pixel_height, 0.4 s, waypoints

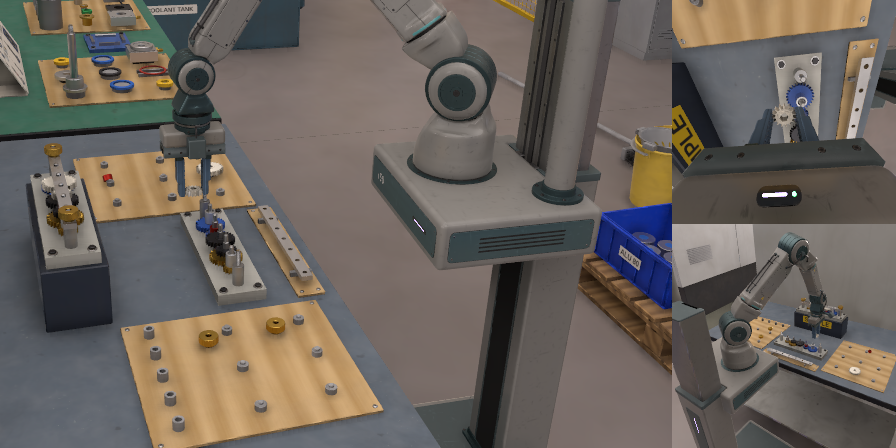R -225 769 1612, -1 100 1, 95 0 32, 32. Base. Camera 870, 2 46 89, 100 -5 0

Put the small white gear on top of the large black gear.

R217207094499514500468 B500500500
